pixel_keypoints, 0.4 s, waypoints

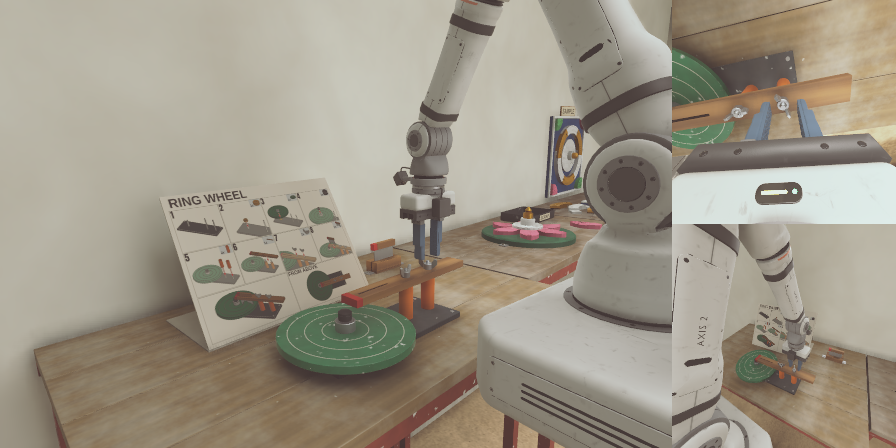R 186 56 871, 3 98 21, 82 -14 56, 34. Base. Camera 370, -3 -98 -20

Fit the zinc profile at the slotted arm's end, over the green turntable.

R574433592563515601586512579
